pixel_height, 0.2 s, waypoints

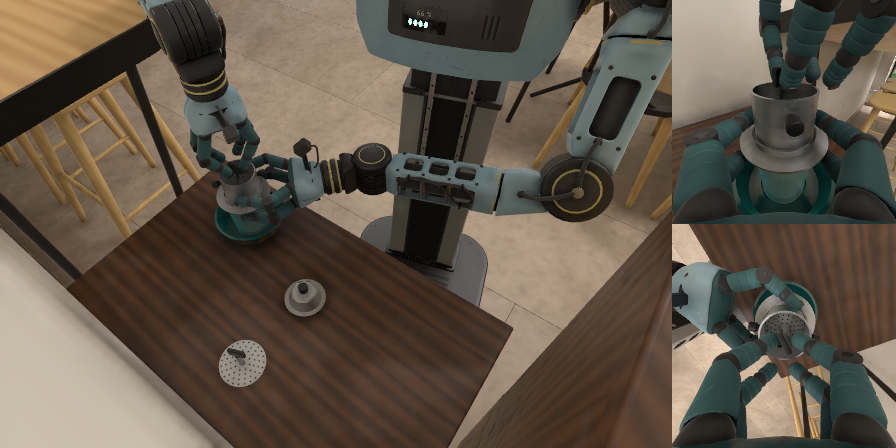R -193 496 507, 1 100 0, -88 1 -48, 11, tips 19 -12 131, 19 16 131, -19 13 131, -19 -15 131. L -181 560 492, -99 7 -13, -13 0 99, 52, tips 19 34 131, 19 -34 131, -19 -38 131, -19 38 131. Base. Camera 654, -4 80 60, 100 5 0

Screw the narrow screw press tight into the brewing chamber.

R230158158500500500492t500505500i500496500m500495500r500504500 L245191095500500500485t500474493i500543482m500547482r500453481 B500500500
